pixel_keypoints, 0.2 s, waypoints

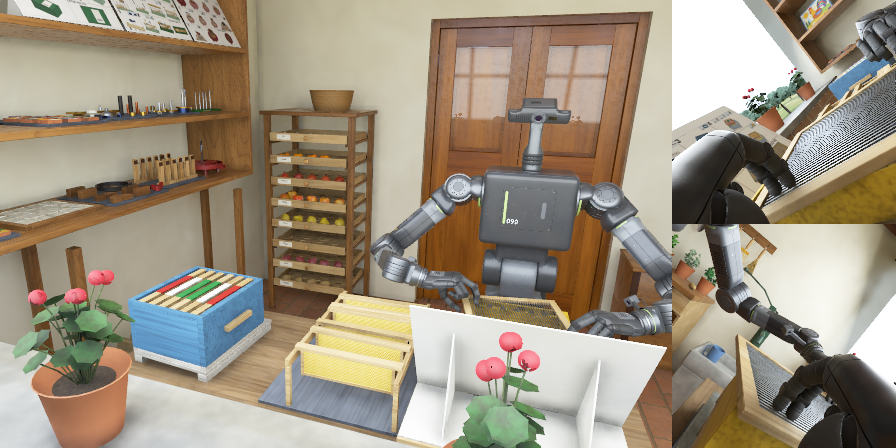R 373 228 1381, 59 81 4, 75 -53 -39, 41, tips 15 19 124, 24 75 125, 6 75 125, -10 40 66, -21 39 59. L 585 293 1160, -64 75 18, 77 61 21, 42, tips 15 -18 124, 24 -75 125, 6 -76 125, -10 -40 66, -21 -39 59. Base. Camera 785, 1 -96 -27

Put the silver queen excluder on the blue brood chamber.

R604567502620623500636610502t500505500i500496500r500500500l499500499 L777627499747689499733670500t501495500i500501500m500500500r500500500l500500500 B500500500
